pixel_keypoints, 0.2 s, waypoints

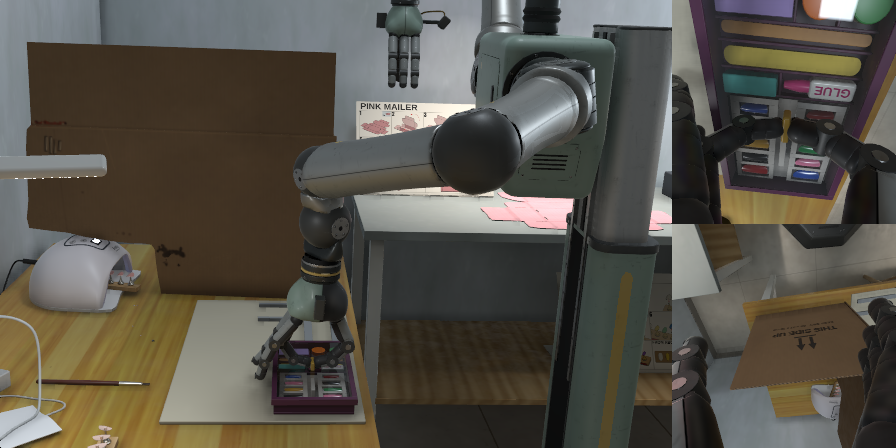R 139 -313 1649, -3 96 27, -2 26 -96, 126, tips 0 -75 145, 23 74 147, 0 74 147, -23 74 147. L -38 221 1196, -10 96 26, 99 8 9, 1, tips 0 11 128, 23 -83 144, 0 -7 130, -23 -77 145. Base. Camera 565, 3 -96 -27

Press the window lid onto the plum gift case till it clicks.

R567193500 L481603500483712500467711500t500501500i500498499m500499501r500500500 B500500500
